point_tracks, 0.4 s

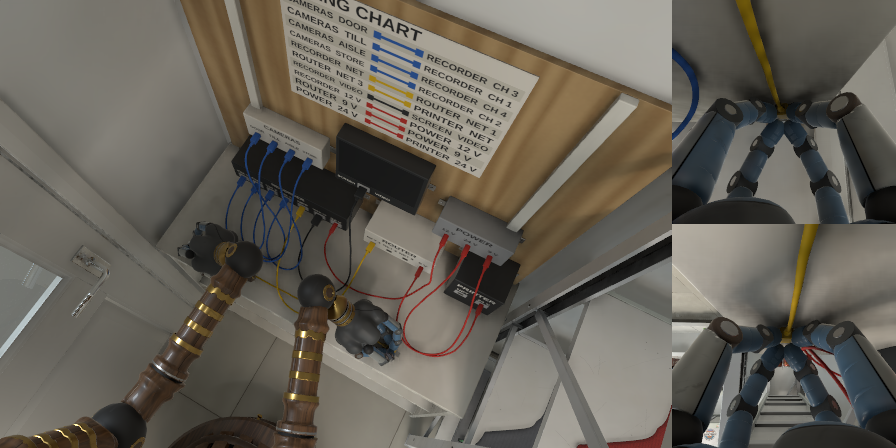R 131 306 1216, 61 56 56, 78 -55 -30, 7, tips 0 -16 176, 19 5 178, 1 10 173, -10 -2 173. L -369 57 1313, -60 -7 80, 6 99 14, 8, tips 0 17 176, 18 -5 178, 1 -10 173, -10 2 173. Base. Camera 1264, 0 -37 -93
0: (359.9, 326.0, 1.149)
1: (384.0, 350.5, 1.220)
2: (393.0, 345.2, 1.212)
3: (0.000, -0.016, 0.176)
4: (0.019, 0.005, 0.178)
5: (0.001, 0.010, 0.173)
6: (-0.010, -0.002, 0.173)
10: (213.7, 249.8, 1.217)
11: (196.0, 249.6, 1.315)
12: (195.0, 239.3, 1.311)
13: (0.000, 0.017, 0.176)
14: (0.018, -0.005, 0.178)
15: (0.001, -0.010, 0.173)
16: (-0.010, 0.002, 0.173)
base: (0.000, 0.000, 0.000)

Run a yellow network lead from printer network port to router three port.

0: (360.0, 324.6, 1.137)
1: (385.5, 348.7, 1.207)
2: (392.3, 344.7, 1.201)
3: (0.000, -0.012, 0.174)
4: (0.008, -0.004, 0.172)
5: (0.000, 0.009, 0.173)
6: (-0.009, 0.000, 0.173)
10: (212.9, 248.2, 1.206)
11: (194.9, 246.6, 1.303)
12: (194.1, 239.1, 1.300)
13: (0.000, 0.014, 0.175)
14: (0.006, 0.004, 0.172)
15: (0.000, -0.009, 0.173)
16: (-0.009, 0.000, 0.173)
